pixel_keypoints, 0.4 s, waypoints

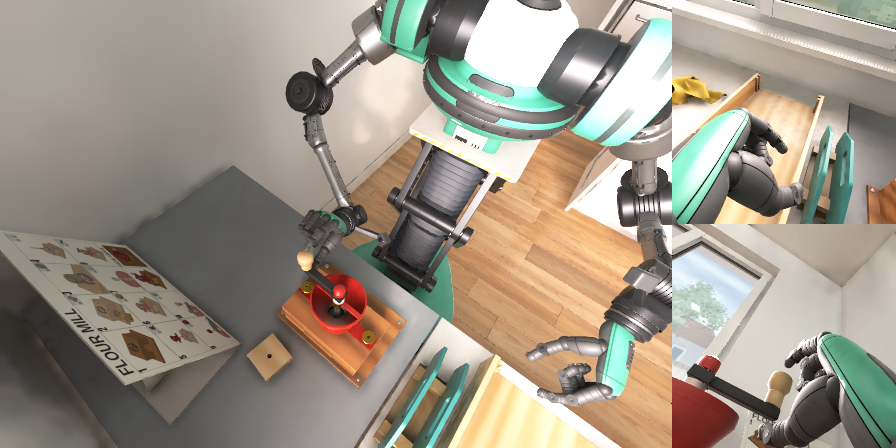R -51 64 633, -52 68 -51, 0 -59 -81, 48, tips 15 3 124, 15 90 125, 6 43 73, -10 41 64, -22 40 57. L 329 241 527, -74 36 56, 2 -82 57, 24, tips 15 -20 124, 15 -74 125, 6 -43 74, -10 -40 66, -22 -39 60. Base. Camera 775, 5 -57 -82

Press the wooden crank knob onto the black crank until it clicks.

R516449538487518536486491546t500501500i500500500m500500500r500500502l500500501 L795708500698698503708746497t500500500i500500500m500500499r500501500l500500500
